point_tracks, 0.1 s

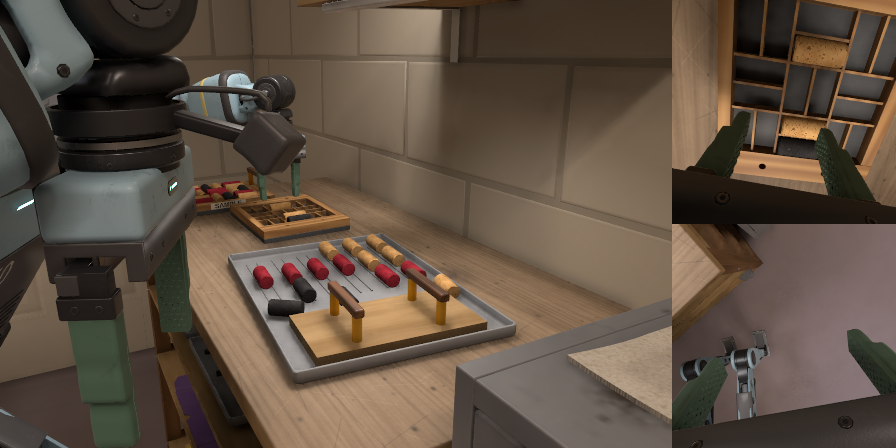R -112 81 338, 2 95 30, 3 30 -95, 110. L -121 -67 1199, 2 95 30, 93 -13 35, 60. Base. Camera 369, -2 -95 -30
0: (124.0, 161.5, 0.303)
1: (176.1, 310.1, 0.400)
2: (111.4, 427.5, 0.276)
10: (275.5, 135.2, 1.163)
11: (296.3, 189.3, 1.213)
12: (260.2, 193.5, 1.185)
base: (0.000, 0.000, 0.000)

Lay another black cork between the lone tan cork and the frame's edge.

0: (124.3, 161.1, 0.303)
1: (176.3, 309.7, 0.401)
2: (111.9, 426.8, 0.277)
10: (276.2, 138.4, 1.112)
11: (298.2, 195.1, 1.159)
12: (259.8, 198.9, 1.136)
